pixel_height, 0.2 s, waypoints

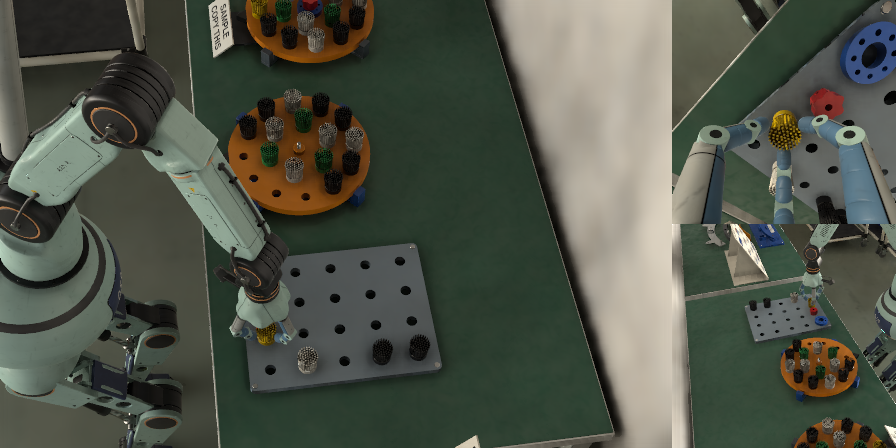R -86 1594 776, 1 100 0, 89 -1 45, 39, tips 0 -27 147, 24 14 147, -24 14 147. Base. Camera 1649, 2 85 53, 100 -3 0

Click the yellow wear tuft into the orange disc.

R265329048500500500490t500505500i496498500m504498500 B500500500
